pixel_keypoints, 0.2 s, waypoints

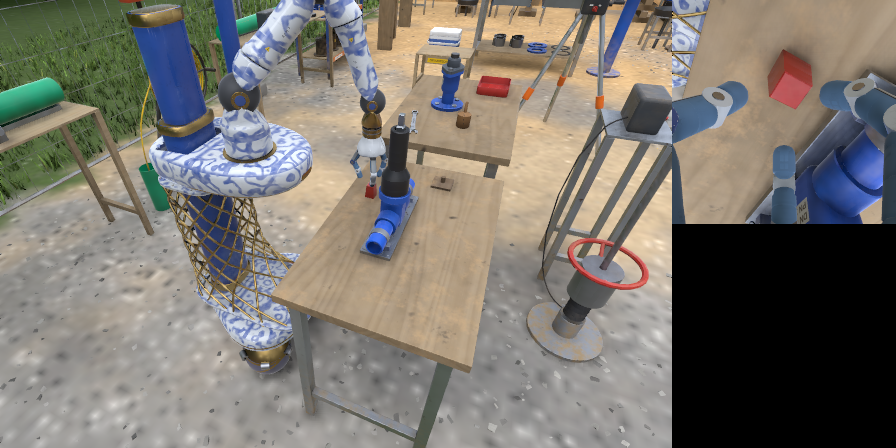R 113 -156 1211, 3 77 63, 90 25 -35, 56, tips 0 -36 146, 31 18 147, -31 18 146. Base. Camera 1433, -2 -77 -64

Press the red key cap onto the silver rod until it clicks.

R534379499522425501545432498i500500500m499500500 B500500500
